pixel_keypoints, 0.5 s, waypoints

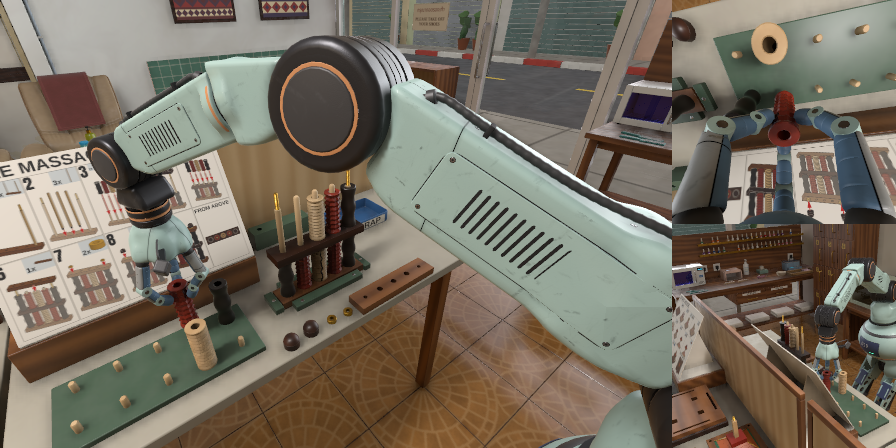R -280 119 610, 3 85 53, -100 -1 7, 28, tips 0 -21 146, 19 11 145, -19 11 146. Base. Camera 1360, -2 -85 -53

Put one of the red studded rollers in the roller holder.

R325521508353604508337603506t500512495i486491493m515490492 B500500500
